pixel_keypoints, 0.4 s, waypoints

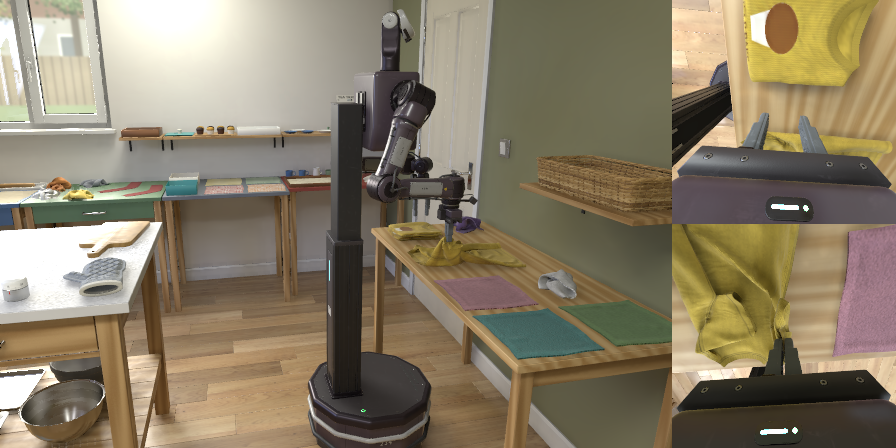R 425 54 1874, 0 96 27, 22 26 -94, 2. L 369 -48 2154, 0 96 27, 98 -5 21, 42. Base. Camera 676, 0 -96 -27

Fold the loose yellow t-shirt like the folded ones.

R607470526604514523606516528 L585442500 B500500500
